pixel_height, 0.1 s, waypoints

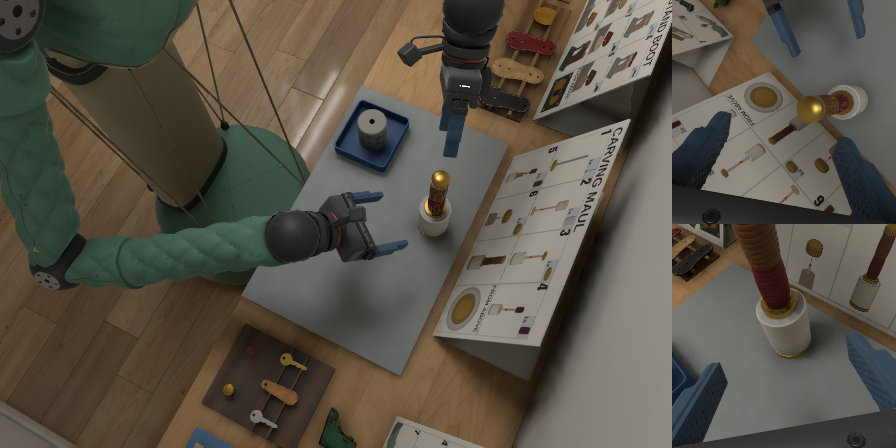R 13 1075 420, 75 57 33, 40 1 -92, 94. L 111 890 489, -13 82 -56, 3 57 82, 80. Camera 1213, -7 93 36, 100 8 0

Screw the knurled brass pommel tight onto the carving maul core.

done
